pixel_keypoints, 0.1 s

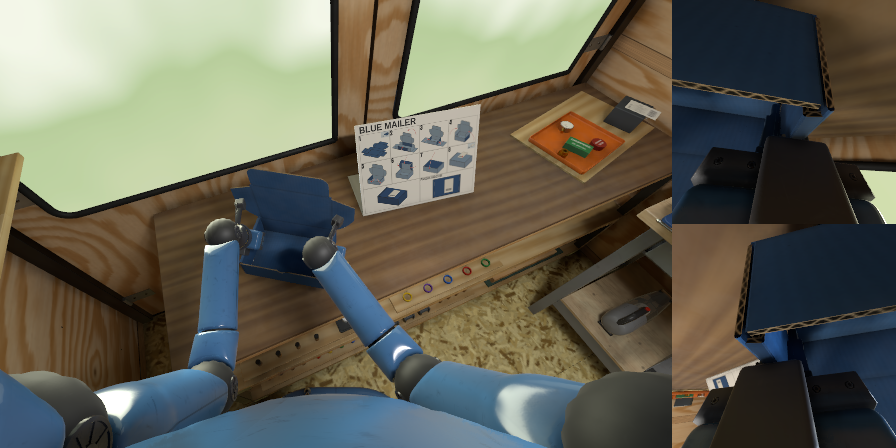R -14 87 898, 10 10 99, -98 -17 12, 13. L -239 48 926, 10 11 99, -98 -17 11, 13. Base. Head 0 56. Camera 860, 0 -56 -83

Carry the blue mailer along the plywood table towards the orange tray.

R502552476512554478504551478 L419517490431521490438524490 B500500500
